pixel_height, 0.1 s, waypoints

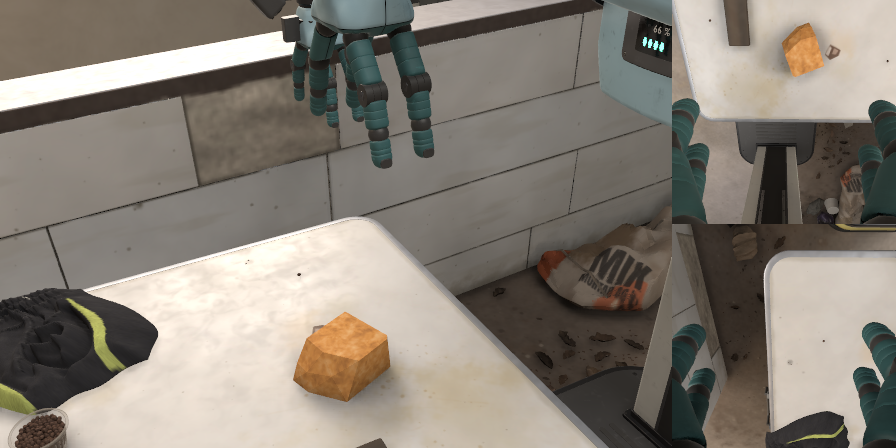R -31 299 847, 0 100 0, 41 0 -91, 107, tips 19 -62 131, 19 62 131, -19 62 131, -19 -62 131. L 14 199 511, 0 100 0, -40 0 92, 112, tips 19 66 131, 19 -66 131, -19 -66 131, -19 66 131. Camera 516, -3 51 86, 100 6 0

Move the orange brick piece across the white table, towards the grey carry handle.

R328125207500501500490t500506500i500495500m500495500r500505500 L391130324
